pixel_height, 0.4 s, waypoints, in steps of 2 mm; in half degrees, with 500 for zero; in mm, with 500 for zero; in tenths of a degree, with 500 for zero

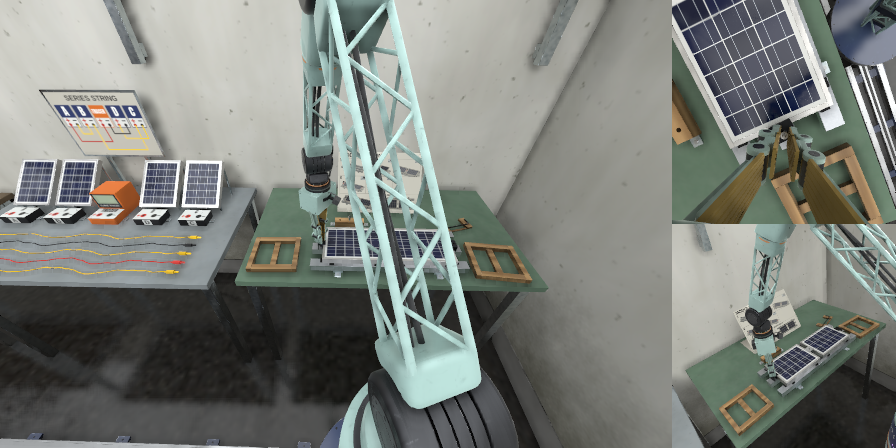R -65 690 739, -1 100 0, -55 0 -84, 12. Base. Camera 1605, 0 64 76, 100 0 0

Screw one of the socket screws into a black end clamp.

R319236457500578499488 B500500500
